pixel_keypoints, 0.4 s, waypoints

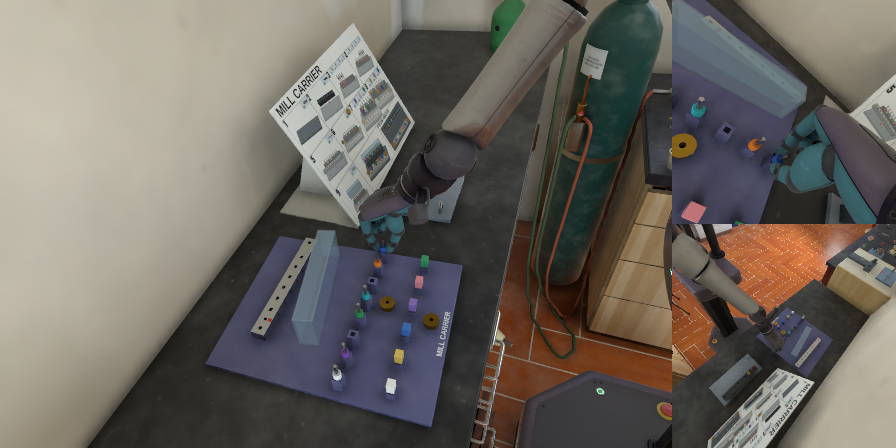R 87 39 859, 13 73 68, -94 -14 32, 2, tips 15 34 125, 17 57 126, 6 43 73, -10 40 65, -21 39 58. Base. Camera 673, -13 -72 -68

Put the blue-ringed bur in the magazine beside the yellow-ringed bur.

R541424466550504470541503468t502513495i502485495m500500496r500500496l501501496 B500500500
